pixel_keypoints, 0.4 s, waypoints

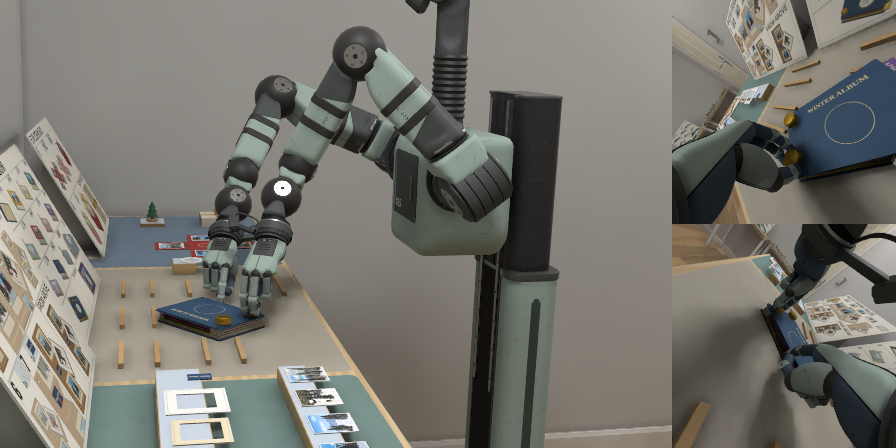R -205 139 1648, -6 100 1, -12 1 -99, 0, tips 28 66 79, 24 92 102, 5 34 54, -8 31 49. L -135 140 1515, -5 99 15, 20 -14 97, 10, tips 13 -30 103, 21 -54 106, 4 -49 104, -8 -36 47. Base. Camera 469, 3 -98 -19

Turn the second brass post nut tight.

R390515500t499501500i501501500m500500500r500500500 L421518500420621501415628498t500500499i500499500m500499500r500501501 B500500500
